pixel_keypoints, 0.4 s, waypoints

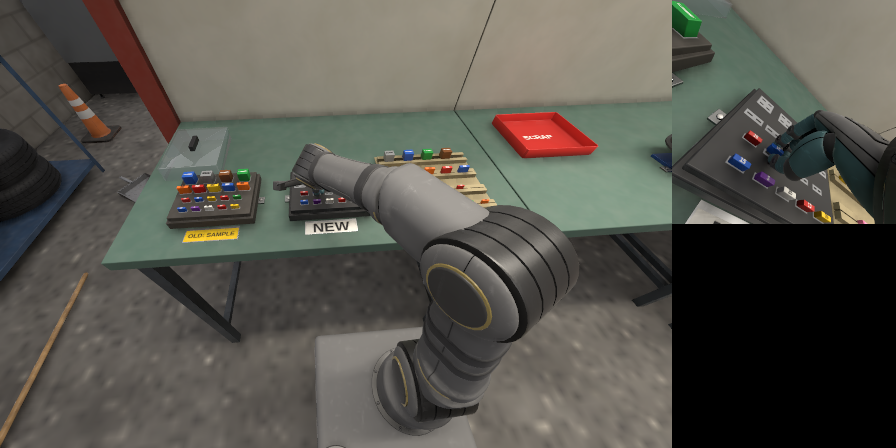R -44 -85 651, -1 55 84, 5 -83 55, 1, tips 16 32 103, 21 49 107, 5 41 102. Base. Camera 505, 0 -62 -78

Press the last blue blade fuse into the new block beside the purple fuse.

R479397504482457500482444506t499495501i499500500m500501500 B501500500
